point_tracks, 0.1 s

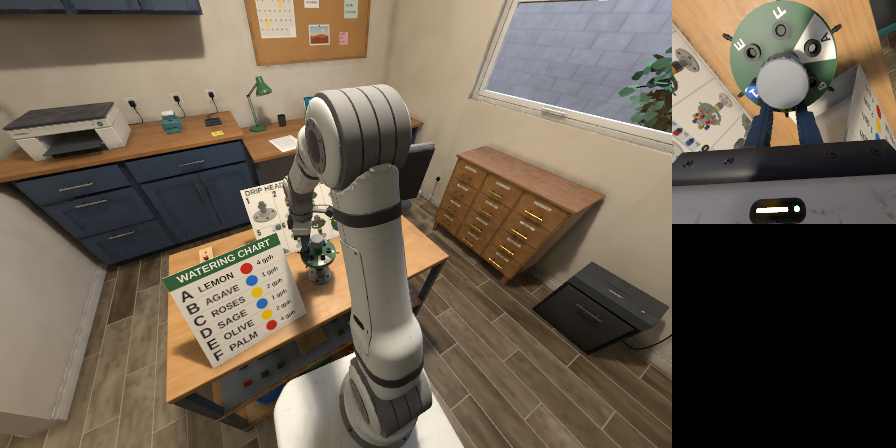R -102 64 753, -1 73 68, 2 68 -73, 25. Base. Camera 743, 0 -73 -68
0: (301.2, 215.2, 0.671)
1: (305.2, 237.2, 0.770)
2: (304.2, 247.2, 0.737)
base: (0.000, 0.000, 0.000)

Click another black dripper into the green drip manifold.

0: (290.8, 203.8, 0.663)
1: (295.5, 227.4, 0.762)
2: (295.4, 237.3, 0.729)
